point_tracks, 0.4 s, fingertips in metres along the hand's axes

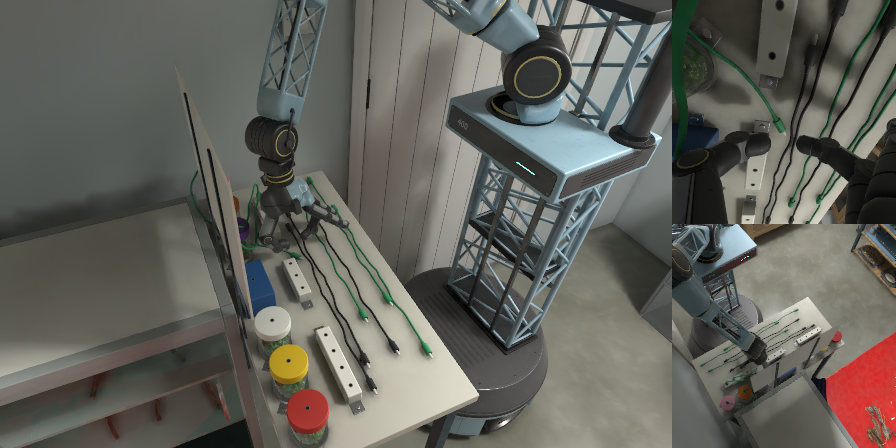R -97 43 1115, 13 79 61, 84 -41 35, 29, tips 0 -28 158, 30 125 157, 0 25 160, -30 123 159. Camera 1678, 1 -74 -67
0: (285.2, 200.4, 1.042)
1: (285.8, 245.3, 1.106)
2: (303.5, 236.7, 1.124)
3 thumb: (0.000, -0.028, 0.158)
4 index: (0.030, 0.125, 0.157)
5 middle: (0.000, 0.025, 0.160)
6 ring: (-0.030, 0.123, 0.159)

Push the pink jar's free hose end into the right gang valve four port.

0: (284.9, 207.1, 1.065)
1: (286.8, 253.3, 1.119)
2: (304.7, 245.3, 1.136)
3 thumb: (0.000, -0.027, 0.158)
5 middle: (0.000, 0.026, 0.160)
6 ring: (-0.030, 0.125, 0.156)
